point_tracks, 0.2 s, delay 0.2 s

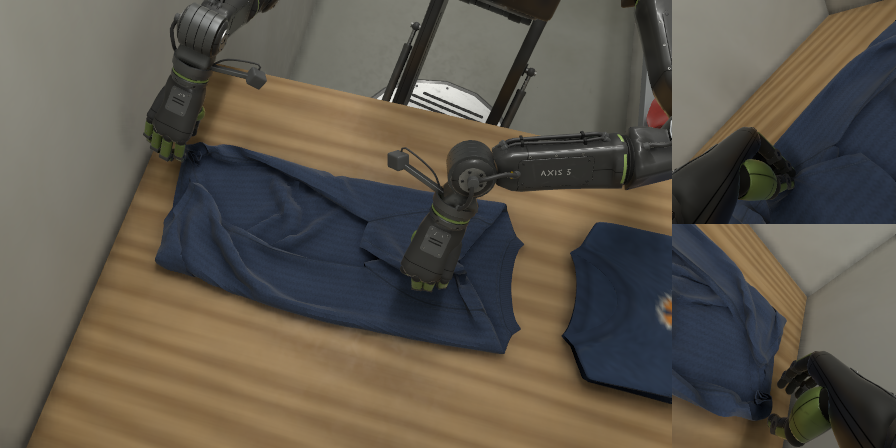R -269 -146 1030, -20 28 94, -39 86 -33, 34, tips 15 22 124, 21 71 126, 4 71 126, -13 71 122, -28 74 109. L 128 76 951, 0 37 93, 45 -83 33, 0, tips 14 -40 126, 22 -50 125, 2 -48 126, -13 -47 122, -27 -49 109. Base. Camera 970, 1 -37 -93
0: (181.2, 110.6, 0.917)
1: (192.0, 129.1, 1.039)
2: (177.5, 153.9, 1.021)
3: (0.015, 0.022, 0.124)
4: (0.021, 0.071, 0.126)
5: (0.004, 0.071, 0.126)
6: (-0.013, 0.071, 0.122)
7: (-0.028, 0.074, 0.109)
10: (422.7, 244.8, 0.840)
11: (415.0, 264.1, 0.955)
12: (410.1, 274.5, 0.948)
13: (0.014, -0.040, 0.126)
14: (0.022, -0.050, 0.125)
15: (0.002, -0.048, 0.126)
16: (-0.013, -0.047, 0.122)
17: (-0.027, -0.049, 0.109)
base: (0.000, 0.000, 0.000)

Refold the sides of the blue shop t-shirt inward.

0: (181.3, 110.7, 0.917)
1: (192.0, 129.2, 1.039)
2: (177.6, 153.9, 1.021)
5: (0.004, 0.070, 0.125)
10: (421.5, 249.4, 0.851)
11: (413.4, 268.0, 0.966)
12: (408.5, 278.5, 0.959)
13: (0.019, -0.080, 0.105)
14: (0.018, -0.029, 0.115)
15: (0.006, -0.037, 0.120)
16: (-0.013, -0.048, 0.122)
17: (-0.028, -0.050, 0.109)
